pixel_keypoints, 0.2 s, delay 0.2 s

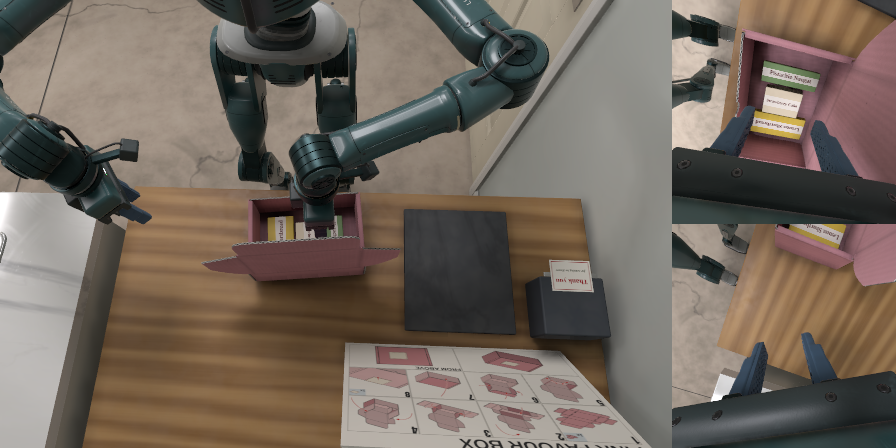R -340 -31 759, 21 31 93, 55 75 -37, 41. L -29 -17 814, 0 33 94, 6 94 -33, 67. Base. Camera 920, -3 -32 -95

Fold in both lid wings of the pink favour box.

R286467463330481469336528470 L539424405529496423526442415 B500500500
